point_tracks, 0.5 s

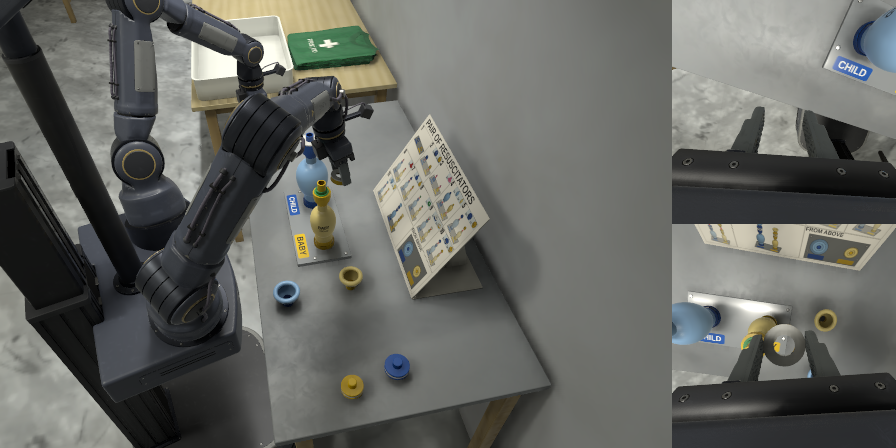R 12 -119 1135, 19 62 76, 42 65 -64, 45. L -227 -293 1411, 1 69 72, 44 64 -63, 42. Base. Camera 1749, -1 -70 -72
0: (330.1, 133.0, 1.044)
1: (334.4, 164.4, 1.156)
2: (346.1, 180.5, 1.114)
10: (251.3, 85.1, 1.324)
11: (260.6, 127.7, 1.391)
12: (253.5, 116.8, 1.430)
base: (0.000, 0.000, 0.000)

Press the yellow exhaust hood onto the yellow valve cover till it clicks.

0: (310.8, 134.2, 1.095)
1: (317.1, 165.8, 1.203)
2: (325.9, 177.9, 1.170)
10: (251.2, 85.1, 1.324)
11: (260.6, 127.7, 1.391)
12: (253.5, 116.8, 1.430)
